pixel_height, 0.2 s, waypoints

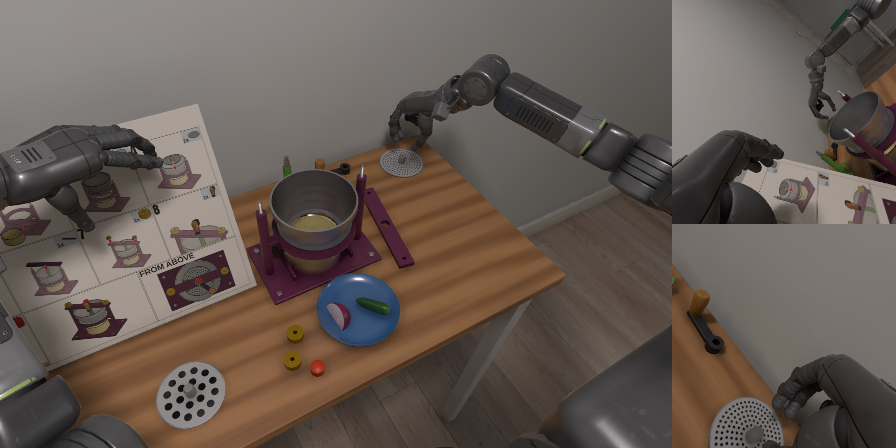R 168 600 780, -7 100 5, -76 -9 65, 28, tips 15 25 124, 24 69 125, 6 68 126, -10 40 66, -21 39 59. L -266 407 413, 18 87 46, -68 45 -58, 96, tips 15 12 123, 21 -106 124, 4 -106 125, -13 -107 122, -28 -104 102. Base. Camera 666, 2 75 67, 100 -2 0

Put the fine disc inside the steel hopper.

R405145049500500500501t500500500i500500500m500500499r500500500l500500500 L119190259 B500500500
